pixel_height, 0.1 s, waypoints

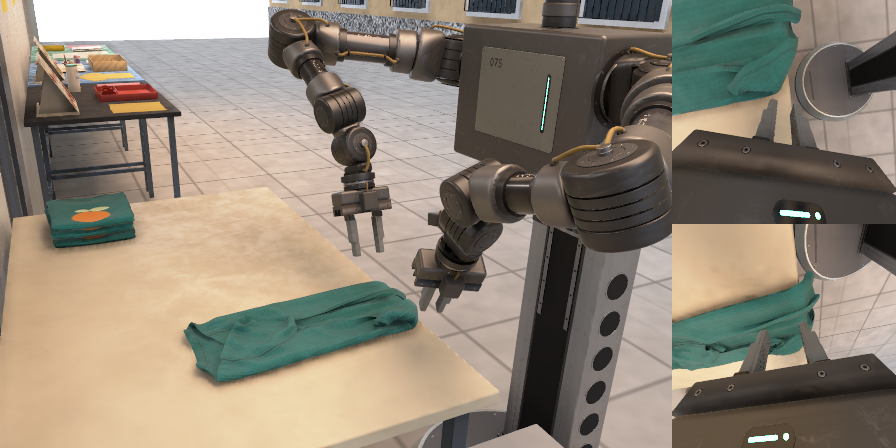R 71 487 1117, 15 93 -34, 91 0 42, 42. L 177 517 942, -16 89 42, 99 13 9, 20. Base. Camera 583, 0 36 93, 100 -1 0

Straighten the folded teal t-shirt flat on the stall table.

R366247095 L426299073490512503505 B500500500
